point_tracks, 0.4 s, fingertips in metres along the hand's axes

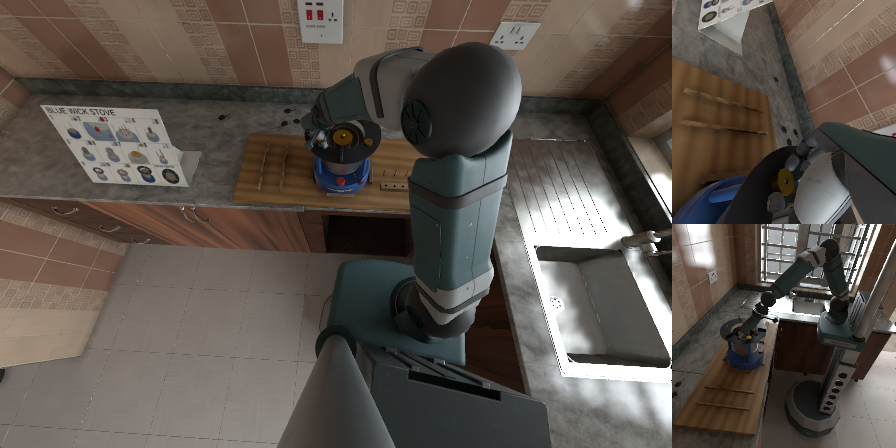R -62 -272 742, 16 31 94, -64 -69 34, 19, tips 17 23 107, 17 70 108, 6 43 74. Base. Head 12 67. Camera 831, 0 -39 -92
0: (306.2, 113.1, 0.629)
1: (320.0, 144.3, 0.735)
2: (312.9, 137.7, 0.748)
3 thumb: (0.017, 0.023, 0.107)
4 index: (0.017, 0.070, 0.108)
5 middle: (0.006, 0.043, 0.074)
base: (0.000, 0.000, 0.000)
head: (0.205, 1.172)

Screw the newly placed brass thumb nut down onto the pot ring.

0: (303.1, 118.8, 0.626)
1: (320.9, 142.8, 0.736)
2: (312.0, 137.6, 0.747)
3 thumb: (0.017, 0.023, 0.106)
4 index: (0.017, 0.071, 0.108)
5 middle: (0.006, 0.043, 0.075)
